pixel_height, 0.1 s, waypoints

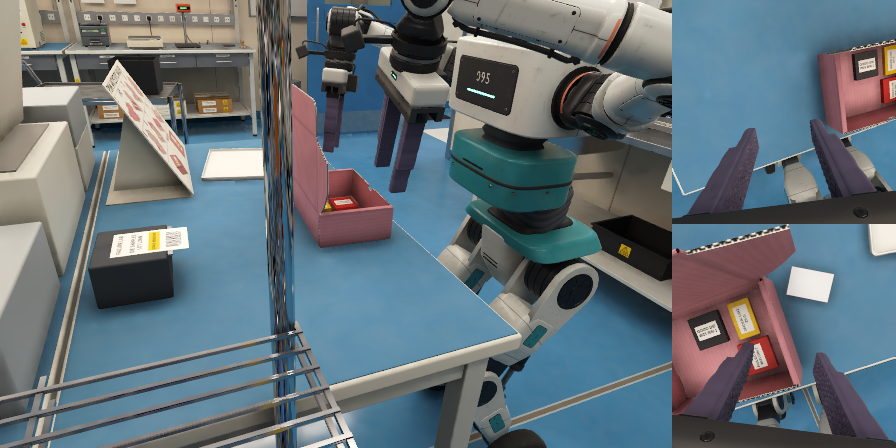R -2 297 1008, -7 99 -12, 16 13 98, 64. L 90 229 643, -7 96 25, -27 -26 93, 56. Base. Camera 431, 1 45 89, 100 -3 0

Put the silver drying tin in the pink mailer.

R328140131487555484500 L389170201500500500500 B500500500
